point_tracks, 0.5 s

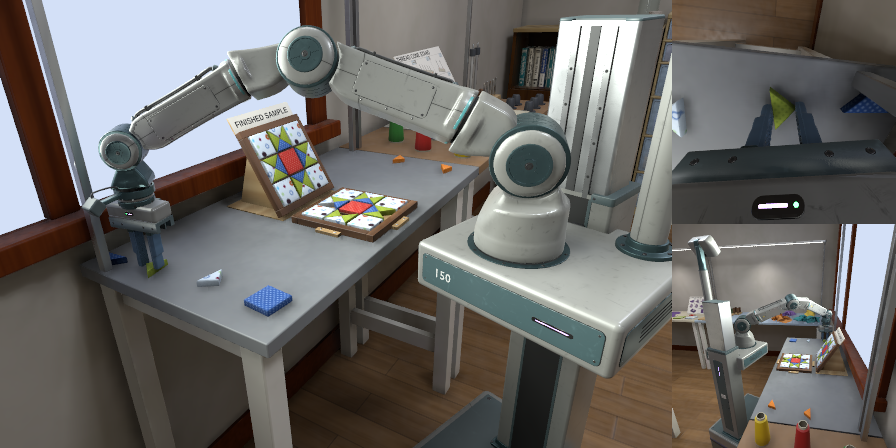R -356 70 941, 5 91 41, -92 -12 37, 27. Base. Camera 1300, -4 -91 -41
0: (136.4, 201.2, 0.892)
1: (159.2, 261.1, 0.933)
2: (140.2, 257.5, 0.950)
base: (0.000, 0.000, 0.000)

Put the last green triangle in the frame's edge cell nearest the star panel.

0: (150.3, 177.9, 0.892)
1: (166.3, 238.2, 0.937)
2: (159.0, 236.2, 0.946)
